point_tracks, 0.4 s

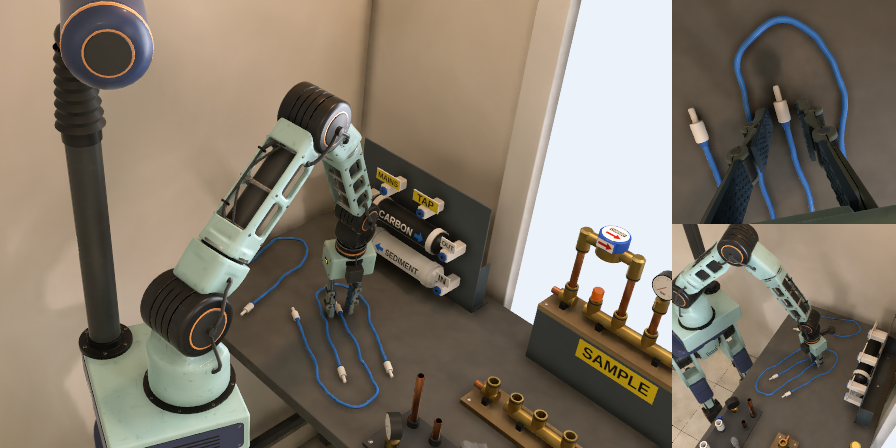R 9 176 1874, -11 71 69, 95 -13 28, 30. Base. Camera 1226, 6 -82 -56
0: (345.9, 266.9, 1.791)
1: (328.2, 306.4, 1.867)
2: (350.3, 302.9, 1.882)
base: (0.000, 0.000, 0.000)

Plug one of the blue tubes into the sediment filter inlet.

0: (346.0, 267.5, 1.792)
1: (334.7, 306.0, 1.872)
2: (344.0, 304.5, 1.878)
